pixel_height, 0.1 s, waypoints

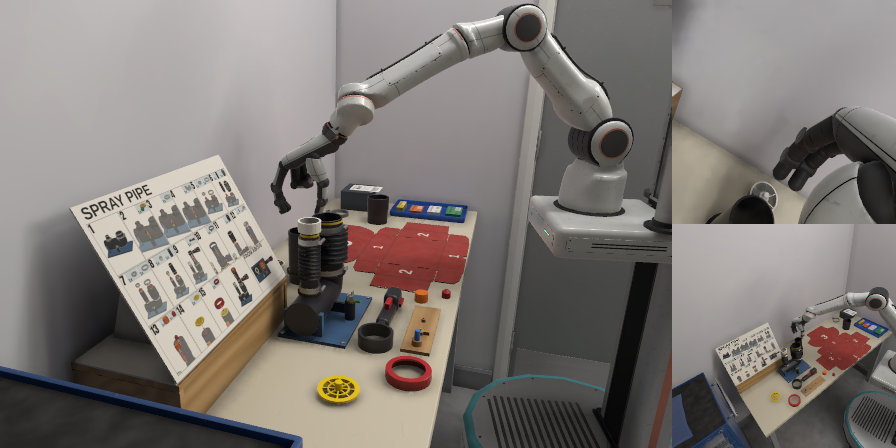R -83 384 1275, 0 100 -1, -93 1 36, 71, tips 21 20 177, 34 113 178, 9 113 178, -14 57 94, -30 56 84. Base. Camera 586, 0 32 95, 100 -1 0

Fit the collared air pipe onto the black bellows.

R300207198501500500501t500500500i500500500m500500500r500500499l500500500 B500500500
